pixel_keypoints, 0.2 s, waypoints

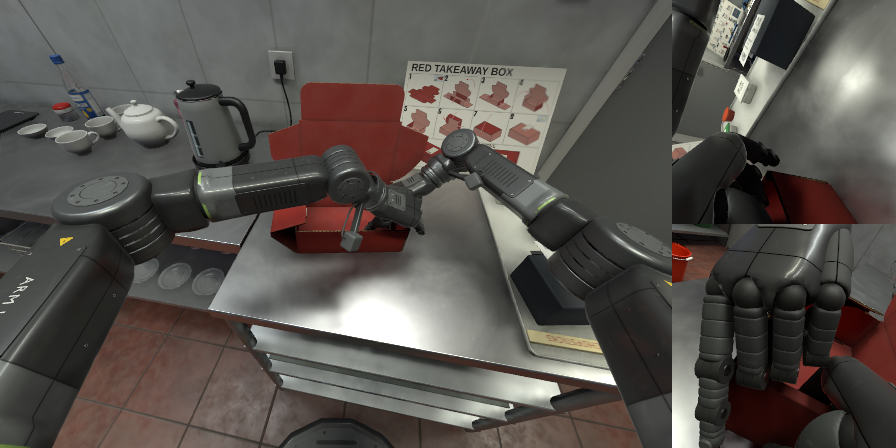R 142 9 617, -12 83 55, -99 -6 -13, 5, tips 16 31 125, 21 51 126, 4 51 125, -12 52 122, -29 52 110. L 131 13 560, 8 36 93, -99 -6 11, 72, tips 15 12 123, 15 -106 124, 7 -43 74, -10 -40 66, -21 -39 59. Base. Head 0 38. Camera 1275, 0 -69 -73

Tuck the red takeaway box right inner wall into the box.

R570437500561504499554503501t504511497i500495498m500495497r500499500l500500500 L564485538533514528576520533t500500500i500500500m499499507r500501501l500500501 B500500500
